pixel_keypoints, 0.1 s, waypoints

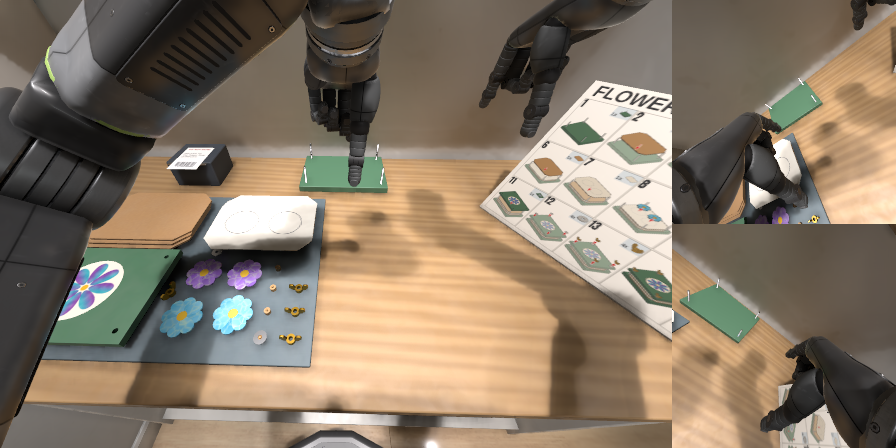R 240 -161 320, 1 71 70, 0 -70 71, 69, tips 15 -12 123, 15 101 125, 6 44 74, -10 40 67, -21 39 60. L 22 -98 305, 0 71 70, 0 70 -71, 72, tips 15 12 123, 15 -106 124, 6 -44 74, -10 -40 66, -22 -39 60. Base. Head 0 30. Camera 374, 0 -71 -71

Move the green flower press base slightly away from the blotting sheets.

R715159533674347543648321508t500514502i499493500m501500500r500500500l500500500 L516227535513414541510372515t500493501i500507501m500500500r500500500l501500500 B500500500 E499500
